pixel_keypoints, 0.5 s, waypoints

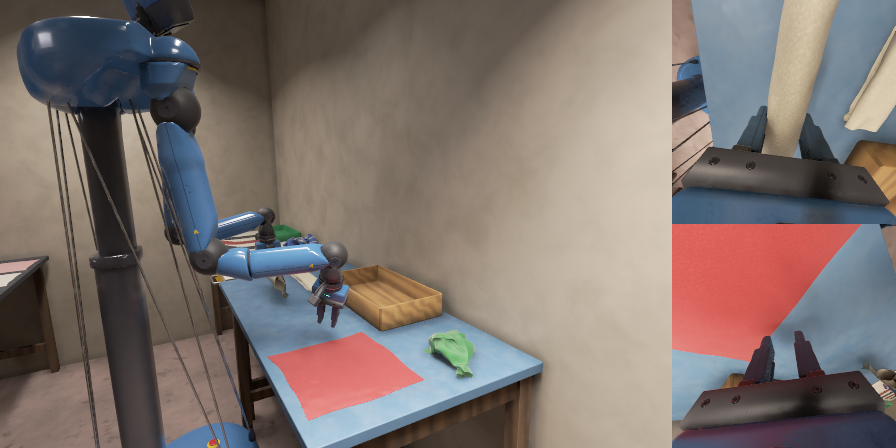R -24 276 1091, -8 88 48, -94 -22 24, 30. L -267 190 1520, 5 98 17, 91 -11 40, 45. Base. Camera 541, -4 -98 -17

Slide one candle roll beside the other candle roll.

R494591500 L425523530433564528421567532 B500499500
